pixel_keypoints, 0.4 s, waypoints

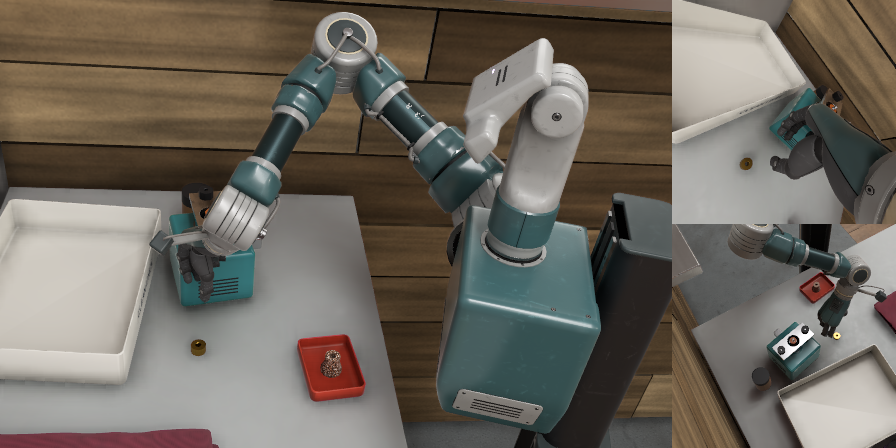R -219 96 1236, -9 81 58, -50 -54 68, 35, tips 15 22 125, 24 72 125, 7 71 125, -10 40 66, -21 39 59. Base. Camera 953, 11 -80 -59

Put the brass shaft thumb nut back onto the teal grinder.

R359576523374672526347649516t500500500i500500500m500500500r500500500l499500500 B500500500
